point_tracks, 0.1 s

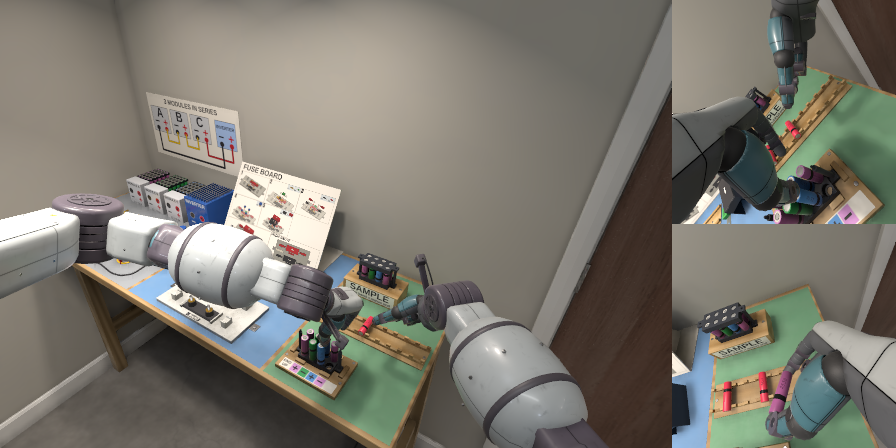R 132 227 891, -70 40 60, 68 12 72, 39, tips 21 16 153, 22 97 154, 9 55 79. L -3 250 857, -19 73 66, -67 39 -63, 25, tips 21 -27 153, 22 -89 155, 8 -55 90. Base. Camera 1622, 4 -86 -50
0: (432.2, 304.1, 0.819)
1: (382.5, 318.1, 0.870)
2: (396.6, 316.5, 0.912)
3: (0.021, 0.016, 0.153)
4: (0.022, 0.097, 0.154)
5: (0.009, 0.055, 0.079)
10: (344.6, 299.8, 0.778)
11: (327.3, 336.2, 0.843)
12: (340.3, 325.1, 0.871)
13: (0.021, -0.027, 0.153)
14: (0.022, -0.089, 0.155)
15: (0.008, -0.055, 0.090)
base: (0.000, 0.000, 0.000)

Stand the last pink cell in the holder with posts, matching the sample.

0: (423.8, 304.4, 0.816)
1: (374.3, 312.8, 0.872)
2: (384.9, 314.3, 0.903)
3: (0.022, 0.028, 0.152)
4: (0.023, 0.084, 0.154)
10: (334.2, 286.0, 0.774)
11: (321.7, 323.4, 0.842)
12: (334.9, 311.8, 0.868)
13: (0.022, -0.026, 0.154)
15: (0.009, -0.054, 0.092)
